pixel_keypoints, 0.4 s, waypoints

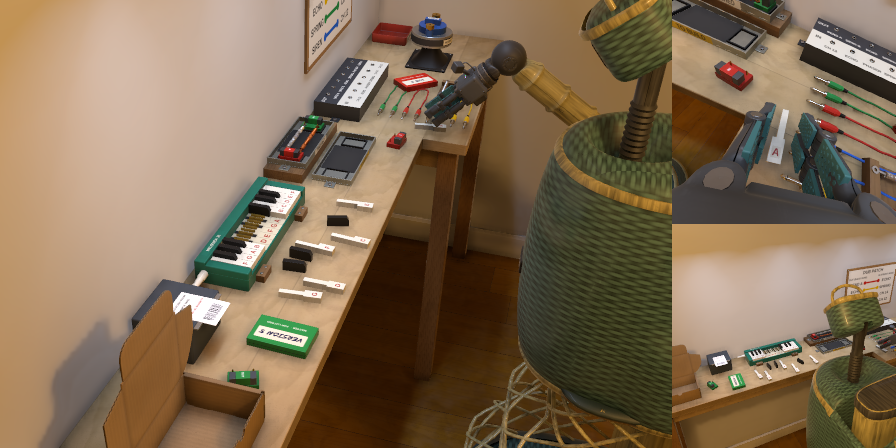R 260 -291 2160, -73 52 45, 13 -54 83, 33. Camera 973, 3 -84 -54

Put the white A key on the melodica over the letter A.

R634298503597344505597332502
